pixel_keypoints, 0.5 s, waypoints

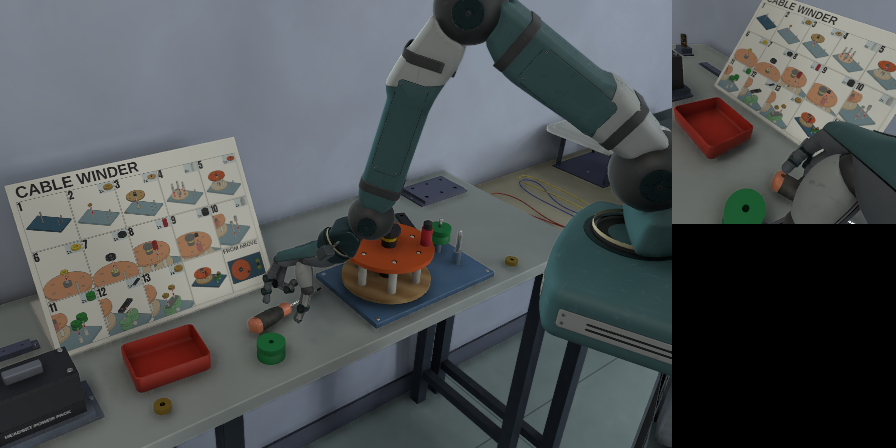R -95 144 1139, -28 94 20, -75 -34 56, 42, tips 15 8 125, 15 86 126, 6 44 74. Base. Camera 787, 3 -87 -49

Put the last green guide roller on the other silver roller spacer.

R453577515449683512422658513t500500500i500500500m500500500 B500500500
